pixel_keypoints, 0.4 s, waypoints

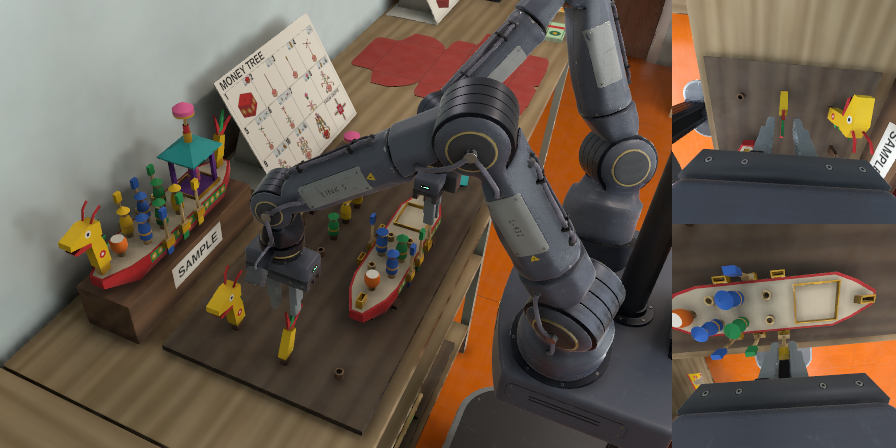R 185 -18 1301, 1 76 65, 45 -59 67, 13. L -83 132 1105, -1 76 65, -90 -29 33, 25. Base. Camera 1746, 0 -76 -65

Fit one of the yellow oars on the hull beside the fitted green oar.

R598417505590497506595485503 L446538500 B500500500
